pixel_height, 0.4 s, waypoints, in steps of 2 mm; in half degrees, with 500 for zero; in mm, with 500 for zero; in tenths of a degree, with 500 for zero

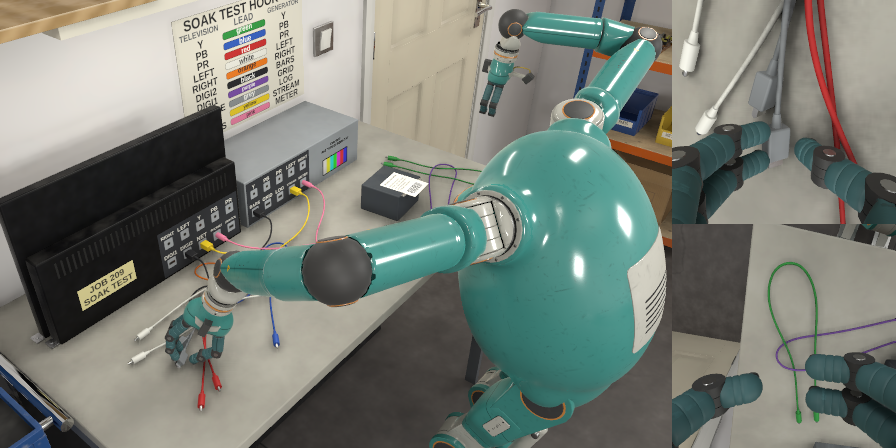R 410 735 1571, -9 99 5, -42 1 -91, 26, tips 0 -22 130, 12 21 131, -12 21 130. L -278 911 868, -47 88 3, 88 47 -10, 17, tips 0 16 145, 12 -18 146, -12 -18 147. Base. Camera 1785, 0 57 82, 100 -1 0

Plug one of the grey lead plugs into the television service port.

R489110525500500500501t500500500i500500500m500500500 L181355432499500498499t500501500i500502499m500502500 B500500500
